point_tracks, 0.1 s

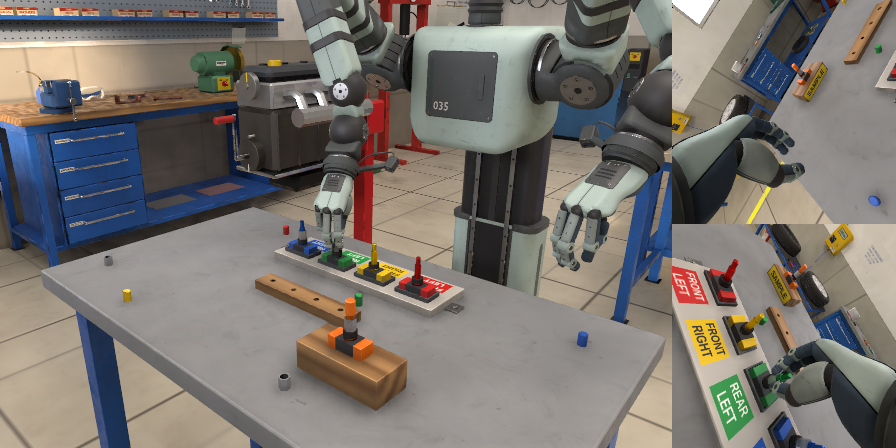R 3 31 961, 0 94 35, -34 33 -88, 5, tips 10 32 103, 20 49 104, 5 50 105, -8 34 48. L 290 39 655, 1 94 34, 84 -19 51, 22, tips 12 -22 105, 20 -56 105, 5 -56 105, -9 -34 55. Base. Camera 411, 0 -94 -34
0: (336.5, 174.2, 0.919)
1: (339.0, 238.0, 0.972)
2: (334.3, 243.1, 0.950)
3: (0.010, 0.032, 0.103)
4: (0.020, 0.049, 0.104)
5: (0.005, 0.050, 0.105)
6: (-0.008, 0.034, 0.048)
10: (593.2, 157.0, 0.613)
11: (588.1, 251.6, 0.665)
12: (566.5, 259.4, 0.644)
13: (0.012, -0.022, 0.105)
14: (0.020, -0.056, 0.105)
15: (0.005, -0.056, 0.105)
16: (-0.009, -0.034, 0.055)
base: (0.000, 0.000, 0.000)

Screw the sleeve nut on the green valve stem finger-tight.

0: (336.4, 176.4, 0.920)
1: (340.2, 240.9, 0.969)
2: (332.9, 244.2, 0.955)
3: (0.014, 0.049, 0.096)
4: (0.019, 0.043, 0.102)
5: (0.005, 0.040, 0.100)
10: (592.7, 156.9, 0.613)
11: (587.7, 251.6, 0.665)
12: (566.3, 259.3, 0.644)
13: (0.013, -0.022, 0.105)
15: (0.005, -0.055, 0.105)
